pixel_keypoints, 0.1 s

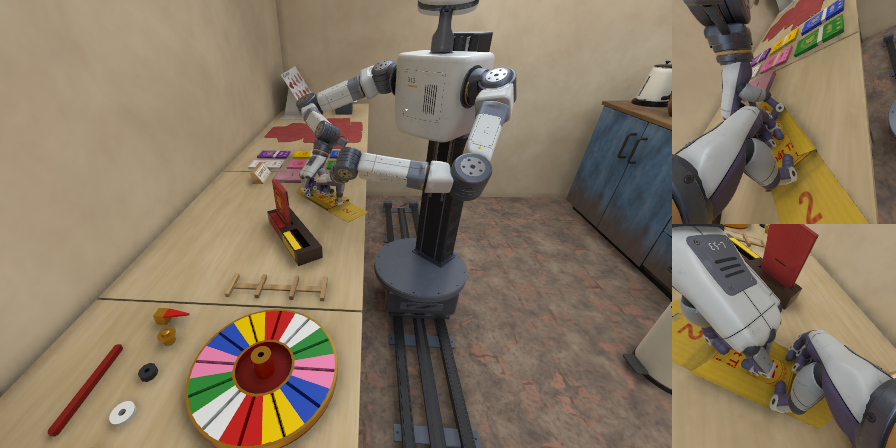R -66 -103 1129, 18 90 40, -77 38 -52, 21, tips 16 22 107, 17 72 107, 6 43 74, -10 40 66, -21 39 60. L -9 -82 1087, -3 78 63, 49 56 -67, 14, tips 17 -26 109, 17 -66 107, 7 -44 75, -10 -40 66, -21 -39 59. Base. Camera 525, -4 -84 -54

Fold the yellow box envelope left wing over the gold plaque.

R473410498486453504475461501t500500500i500501502m500500500r500500500l500500499 L496415498500466493492458498t501505501i500500500m500500500r500500500l500500500 B500500500
